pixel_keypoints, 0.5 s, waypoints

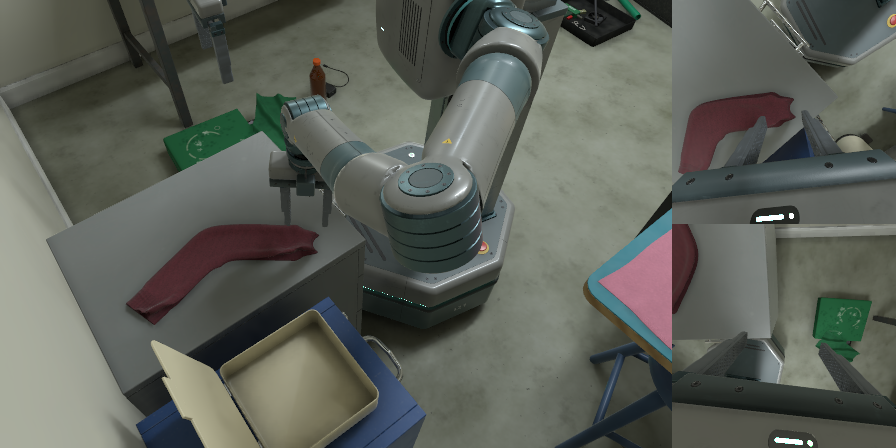R -263 -362 1146, 2 59 80, -45 -71 54, 128. L -58 -12 1036, -5 59 81, 100 4 3, 62. Base. Camera 893, -2 -59 -81

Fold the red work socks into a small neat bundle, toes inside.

R368178500392282500370227500 L472466552491521547452518548 B500500500
